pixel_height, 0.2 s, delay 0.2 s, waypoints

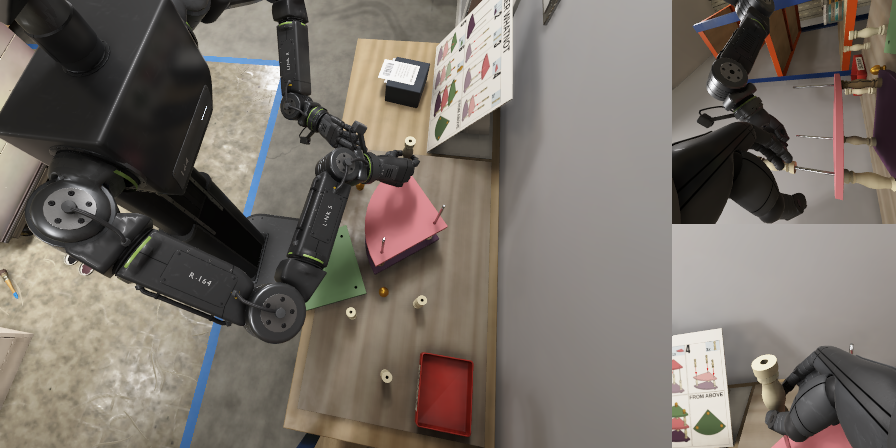R 103 695 408, 35 64 68, 89 0 -46, 9, tips 13 23 104, 13 52 105, 6 37 53, -8 35 47, -18 34 43. L 0 751 472, 90 39 -18, -9 59 80, 34, tips 13 -16 104, 20 -63 106, 6 -63 105, -8 -33 55, -17 -33 50. Base. Camera 941, -8 94 34, 100 8 0

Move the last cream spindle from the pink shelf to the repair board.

R410144306500499500491t501509497i502491497m500500500r500500500l500501499 L361164171603510452501t500501501i500500500m500500500r500500501l500499499 B500499500
